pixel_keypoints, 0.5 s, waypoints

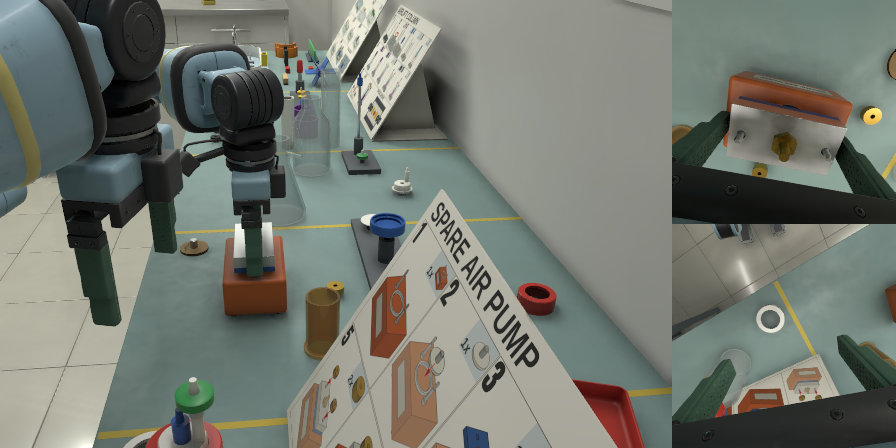R -176 43 546, -1 89 45, 15 -44 88, 110. L -114 30 862, -2 90 44, -12 -44 89, 110. Base. Camera 494, 2 -89 -45

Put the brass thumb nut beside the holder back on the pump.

L412383486
